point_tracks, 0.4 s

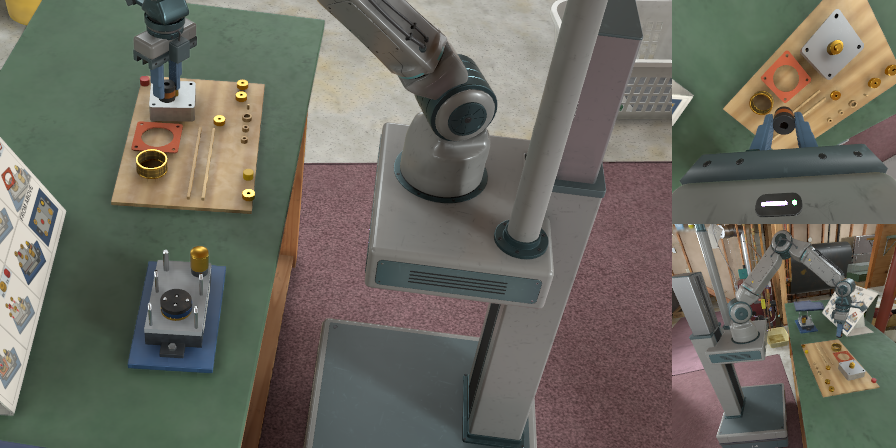R -307 -249 1887, -9 73 68, 62 -49 61, 29. Base. Camera 1286, 8 -73 -68
0: (164.2, 28.9, 1.805)
1: (155.8, 91.2, 1.871)
2: (175.4, 80.1, 1.902)
base: (0.000, 0.000, 0.000)

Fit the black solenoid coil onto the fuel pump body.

0: (162.7, 59.9, 1.727)
1: (154.7, 123.6, 1.794)
2: (174.2, 112.0, 1.823)
